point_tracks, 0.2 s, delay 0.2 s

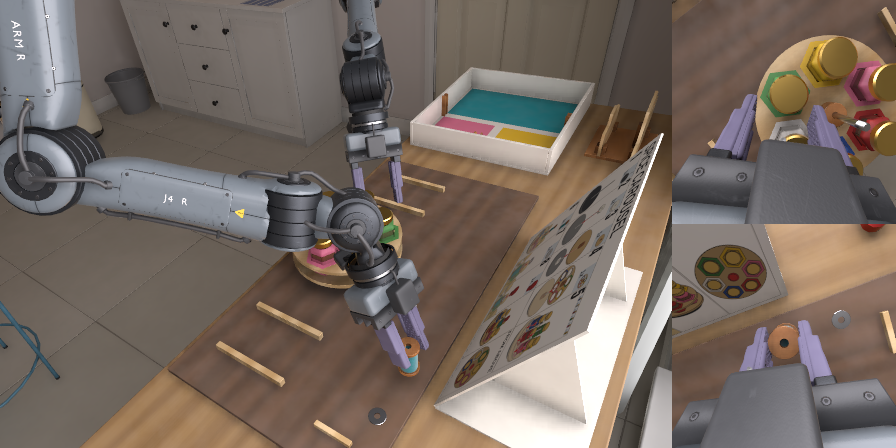R 101 175 672, 38 87 31, -70 50 -51, 31. L 79 -46 872, 15 97 21, -98 17 -5, 56. Base. Camera 1402, -10 -78 -62
0: (376.8, 276.2, 0.635)
1: (418.7, 336.6, 0.685)
2: (395.9, 359.3, 0.659)
10: (369.5, 131.0, 0.847)
11: (358.1, 201.0, 0.870)
12: (399.1, 194.0, 0.874)
base: (0.000, 0.000, 0.000)

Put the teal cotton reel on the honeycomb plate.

0: (352.2, 221.3, 0.659)
1: (391.5, 280.1, 0.717)
2: (380.9, 296.3, 0.694)
10: (382.2, 95.5, 0.884)
11: (373.3, 163.9, 0.906)
12: (411.8, 155.8, 0.914)
